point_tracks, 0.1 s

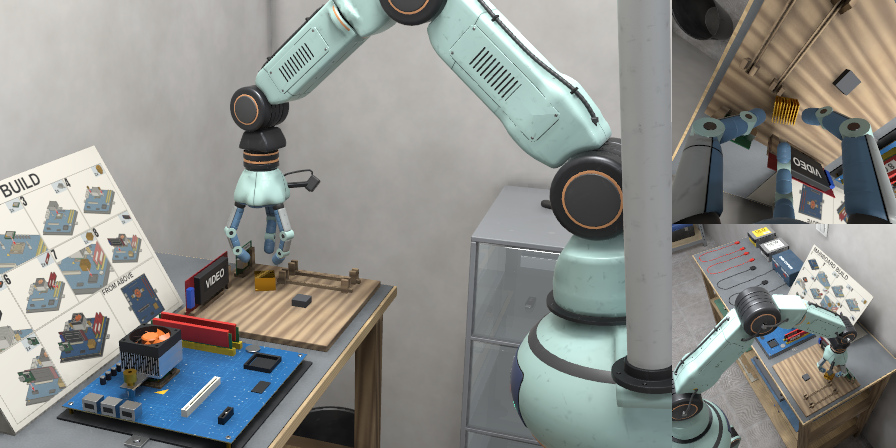R -124 48 1493, 0 96 29, -20 28 -94, 48, tips 0 -32 146, 28 16 146, -27 16 147. Base. Camera 605, 0 -95 -32
0: (260.9, 183.4, 1.458)
1: (268.1, 245.2, 1.525)
2: (257.0, 257.5, 1.461)
3: (0.000, -0.032, 0.146)
4: (0.028, 0.016, 0.146)
5: (-0.027, 0.016, 0.147)
base: (0.000, 0.000, 0.000)

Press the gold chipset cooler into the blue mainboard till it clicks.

0: (261.6, 190.8, 1.459)
1: (263.6, 250.8, 1.529)
2: (262.0, 264.8, 1.465)
4: (0.028, 0.016, 0.147)
5: (-0.028, 0.016, 0.147)
